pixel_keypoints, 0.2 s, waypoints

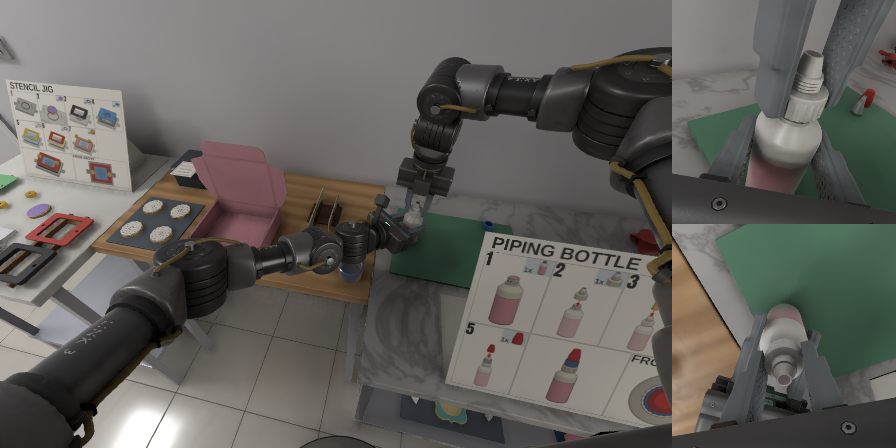R 195 -37 689, 0 69 72, 92 29 -28, 30. L 200 -4 728, 81 -21 55, 55 60 -58, 46. Camera 592, 0 -69 -72

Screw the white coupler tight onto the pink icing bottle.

R590414499571473498588479501 L543512500584507503568486497
